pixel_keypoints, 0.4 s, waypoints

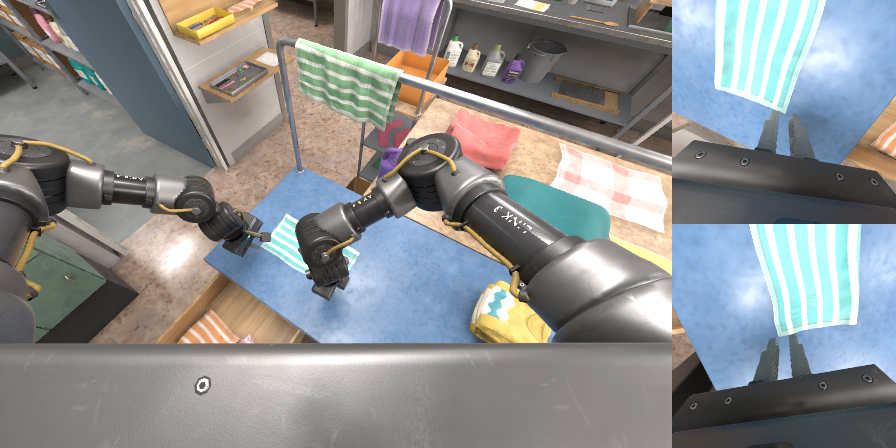R -9 164 720, 4 37 93, 47 -83 31, 16. L -242 56 787, 13 30 95, -46 86 -21, 16. Base. Head 0 58. Camera 1625, 0 -53 -85

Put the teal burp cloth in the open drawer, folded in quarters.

R499562508496591498504562512 L406513485420544480428517491 B500500500 E500500
